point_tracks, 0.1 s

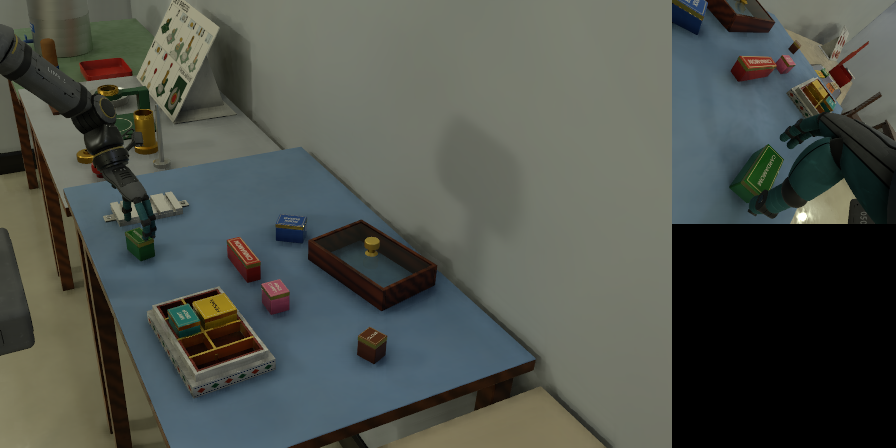R -371 1 1392, -3 86 50, 65 40 -65, 69, tips 13 -2 104, 20 80 105, 6 80 106. Base. Camera 771, 3 -87 -50
0: (130.2, 165.8, 1.331)
1: (125.9, 214.4, 1.420)
2: (148.6, 233.4, 1.363)
3: (0.013, -0.002, 0.104)
4: (0.020, 0.080, 0.105)
5: (0.006, 0.080, 0.106)
base: (0.000, 0.000, 0.000)

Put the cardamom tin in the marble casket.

0: (131.3, 175.0, 1.340)
1: (127.9, 223.5, 1.427)
2: (148.5, 241.1, 1.374)
3: (0.013, 0.003, 0.104)
4: (0.020, 0.076, 0.105)
5: (0.006, 0.075, 0.106)
